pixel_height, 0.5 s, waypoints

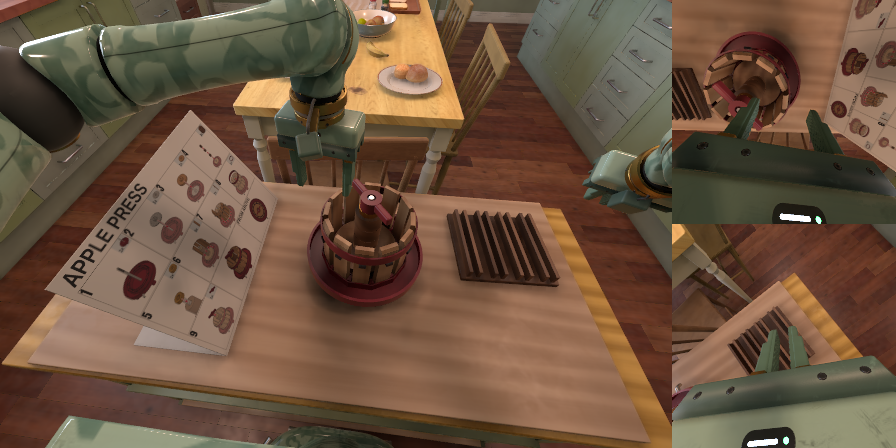R 473 362 350, 29 82 49, 85 1 -52, 14. L -19 313 334, 1 100 2, -95 1 31, 67. Base. Head 7 52. Camera 596, 0 78 62, 100 0 0

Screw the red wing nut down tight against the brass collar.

R599195234 L289179298499500501500 B500500500
